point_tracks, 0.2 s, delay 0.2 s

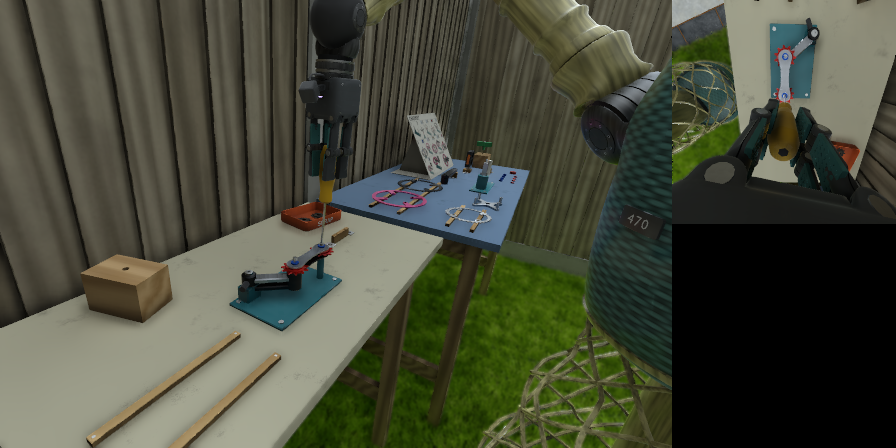R -14 -102 611, -7 92 37, -68 -32 66, 24. Camera 369, 6 -92 -38
0: (332.0, 94.8, 0.567)
1: (335.6, 168.8, 0.597)
2: (319.2, 163.6, 0.626)

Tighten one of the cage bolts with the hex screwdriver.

0: (331.9, 95.6, 0.565)
1: (330.2, 168.4, 0.602)
2: (326.5, 165.8, 0.619)
